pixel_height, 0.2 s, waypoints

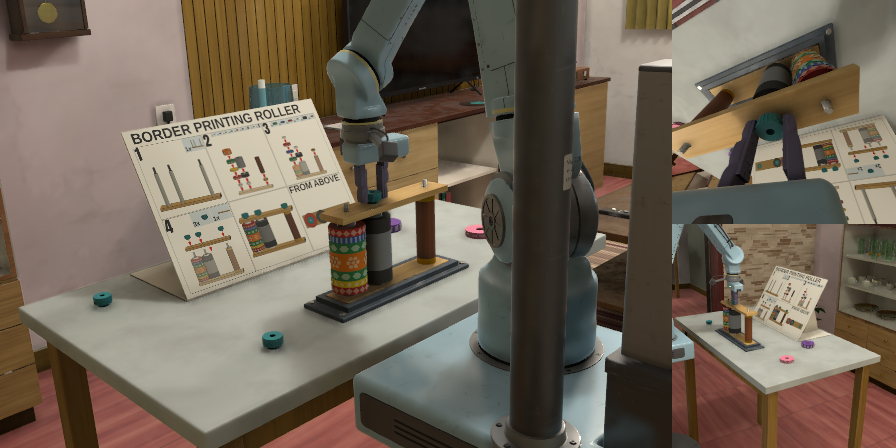R 30 316 1171, 0 100 0, -83 0 -56, 28. Base. Camera 489, -2 30 96, 100 5 0

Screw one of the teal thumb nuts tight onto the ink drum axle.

R363192174500553500491 B500500500
